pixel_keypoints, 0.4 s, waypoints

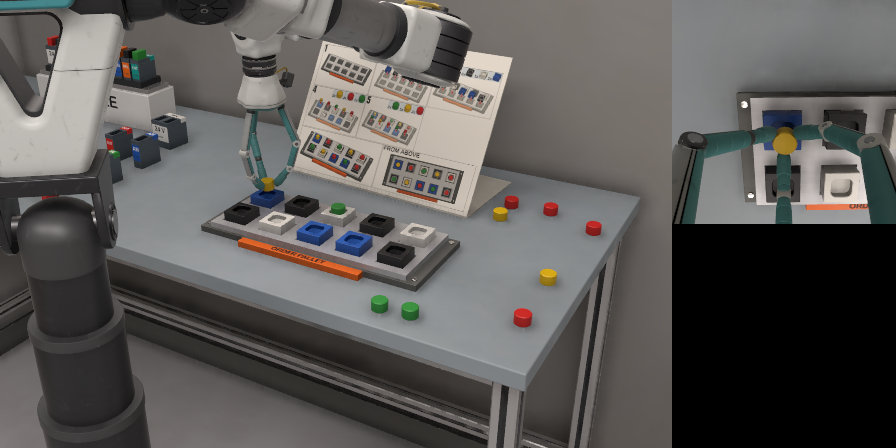R -127 -81 1523, 2 90 44, 47 38 -79, 21, tips 0 -15 199, 15 9 199, -16 9 199. Base. Camera 675, -2 -89 -45

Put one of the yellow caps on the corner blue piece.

R426343500427430497432438505t500508497i490493496m510493496 B500500500
